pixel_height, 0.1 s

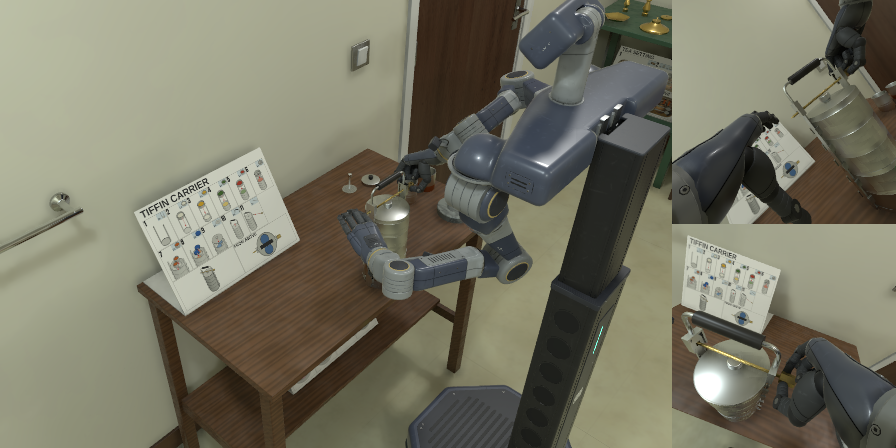R 189 1008 1428, -25 93 -26, -71 1 70, 3, tips 18 34 106, 18 59 107, 7 45 62, -10 43 56, -22 42 51. L 62 1033 1241, -25 74 62, 28 67 -69, 96, tips 15 28 114, 21 -121 115, 4 -122 116, -13 -122 112, -28 -118 91. Base. Camera 1255, 0 62 79, 100 0 0

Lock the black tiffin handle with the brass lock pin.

R405191247500500500497t501508496i502491495m500499501r500500501l500500500 L361243222m500500500r500500500l501500500 B500500500
